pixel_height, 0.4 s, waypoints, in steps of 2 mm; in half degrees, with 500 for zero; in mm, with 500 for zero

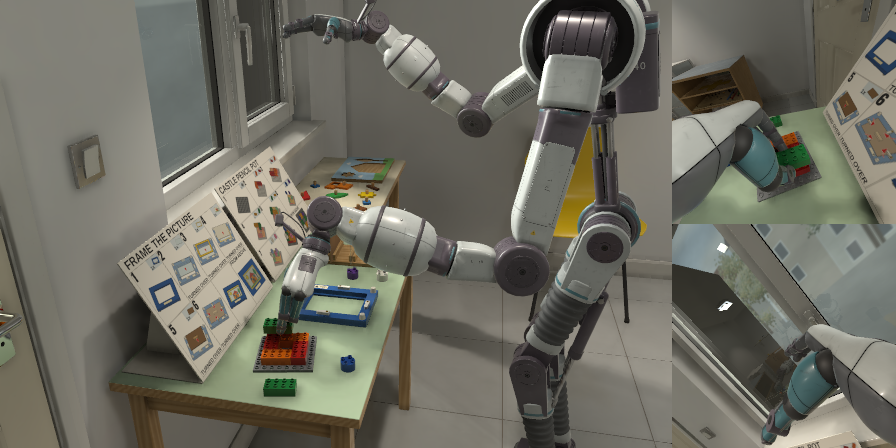R -93 163 1892, -51 21 -83, -86 -19 48, 119, tips 21 -14 152, 30 130 154, 6 130 155. L -139 707 1141, -33 94 -3, 3 4 100, 14, tips 22 -33 153, 23 -80 155, 9 -56 79. Camera 1510, -1 38 92, 100 3 0

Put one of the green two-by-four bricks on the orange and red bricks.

R306034674500500500500t500500500m500500500 L284325397500500500486t502484496i502515496m500500500
